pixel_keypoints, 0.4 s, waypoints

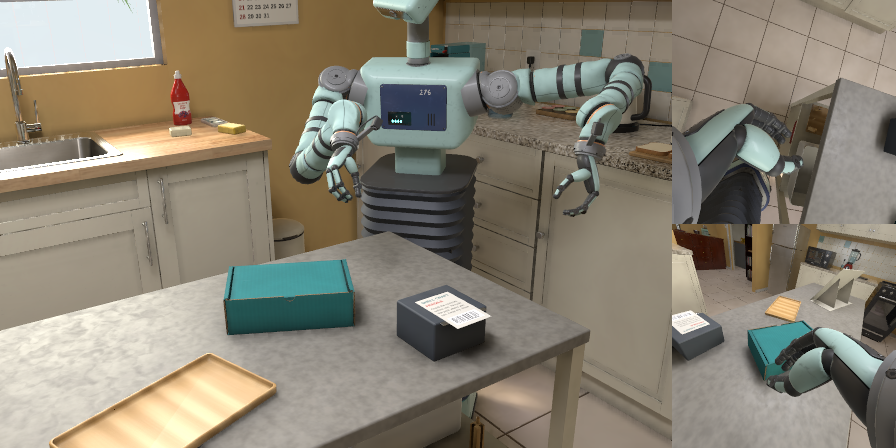R 36 -64 1378, 41 91 -8, -72 26 -65, 18, tips 13 24 104, 18 54 105, 3 55 105. L 487 -45 1359, -79 61 -4, -60 -79 -8, 30, tips 13 -18 104, 18 -61 105, 4 -61 106. Base. Camera 605, -3 -94 -34

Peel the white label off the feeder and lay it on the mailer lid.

R493381499520454498510459501t500500500i500500500m500500500 L768418499718452499733484499t500500500i500500500m500500500 B513605362
